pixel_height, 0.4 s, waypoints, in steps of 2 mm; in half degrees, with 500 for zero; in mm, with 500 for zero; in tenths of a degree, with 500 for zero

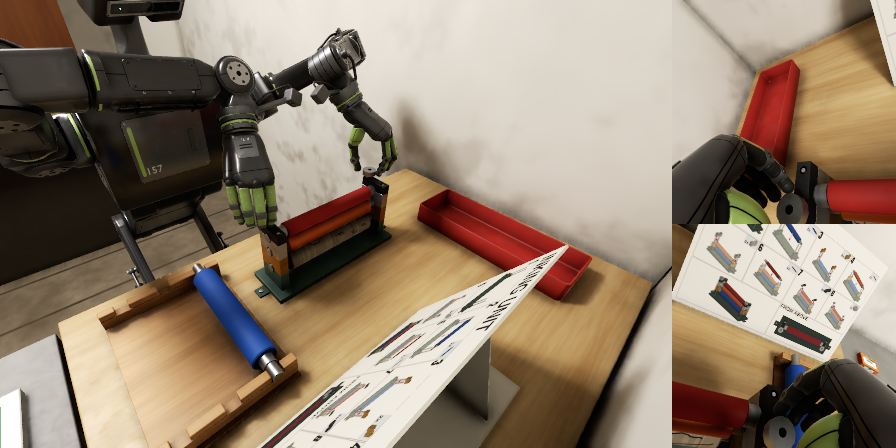R -119 336 481, 0 100 1, 36 0 -93, 33, tips 15 23 125, 21 71 126, 4 71 125, -12 72 122, -27 73 110. L 83 332 657, -1 100 1, -95 -1 30, 34, tips 15 -22 124, 21 -71 125, 4 -71 125, -12 -71 122, -27 -73 109. Base. Camera 1321, 2 60 80, 100 -3 0

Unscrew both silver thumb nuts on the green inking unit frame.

R263212492499597500496t500503500i500497500m500498500r500497500l500498500 L368166494500596501496t500497500i500502500m500502500r500502500l500502500 B500500500
